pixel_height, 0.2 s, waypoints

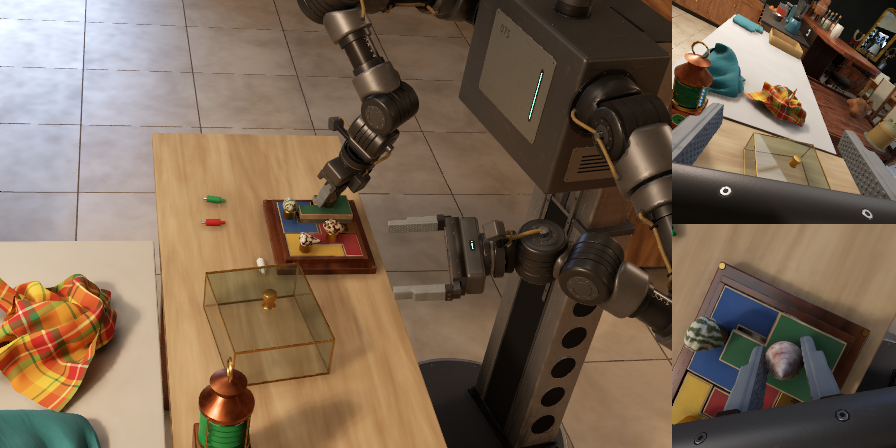R 129 1110 1654, -30 92 27, 66 0 75, 32. L 208 876 1164, -98 18 -2, -7 -27 96, 110. Base. Camera 1175, 8 58 81, 99 -13 0

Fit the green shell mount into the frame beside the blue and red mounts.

R327195067500500500468 L398258299 B500500500
